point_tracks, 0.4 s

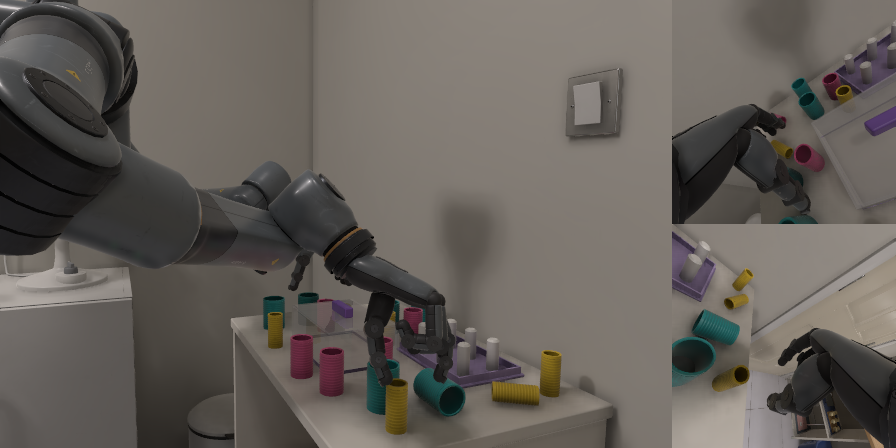R 87 165 584, 6 98 -17, 99 -8 -12, 28, tips 17 16 124, 26 77 125, 6 43 75, -13 40 67. L -31 115 1037, -1 99 10, -87 5 -49, 96, tips 17 13 122, 29 -106 124, 6 -107 125, -18 -107 121. Camera 319, 1 -99 -10
0: (403.8, 263.4, 0.604)
1: (390.7, 370.6, 0.587)
2: (433.7, 368.8, 0.581)
3: (0.017, 0.016, 0.124)
4: (0.026, 0.077, 0.125)
5: (0.006, 0.043, 0.075)
6: (-0.013, 0.040, 0.067)
10: (320.0, 220.6, 1.025)
11: (293.3, 283.2, 1.009)
12: (344.7, 277.5, 1.066)
13: (0.017, 0.013, 0.122)
14: (0.029, -0.106, 0.124)
15: (0.006, -0.107, 0.125)
16: (-0.018, -0.107, 0.121)

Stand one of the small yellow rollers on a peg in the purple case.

0: (392.1, 260.5, 0.643)
1: (377.6, 360.7, 0.626)
2: (417.6, 359.5, 0.622)
5: (0.006, 0.043, 0.074)
6: (-0.013, 0.041, 0.067)
10: (320.0, 220.7, 1.025)
11: (293.3, 283.4, 1.009)
12: (344.7, 277.6, 1.066)
